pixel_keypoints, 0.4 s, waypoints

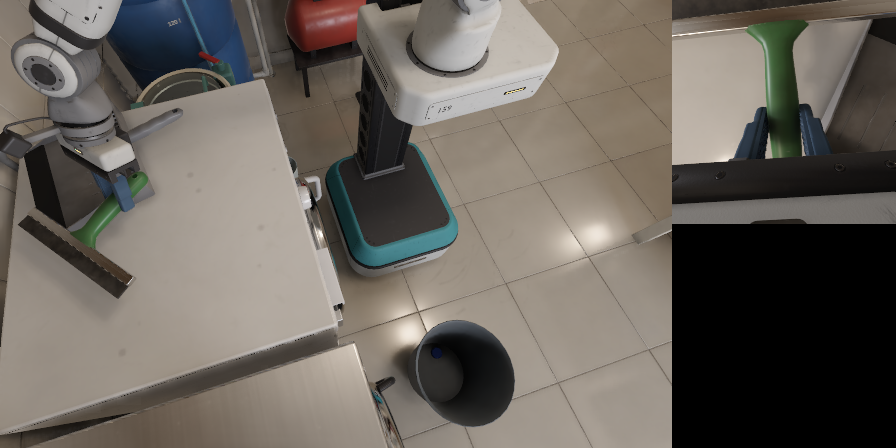R -370 -43 572, -13 70 70, -85 -44 28, 29. Camera 1436, -2 -41 -91

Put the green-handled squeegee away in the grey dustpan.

R230319622250406619247395606
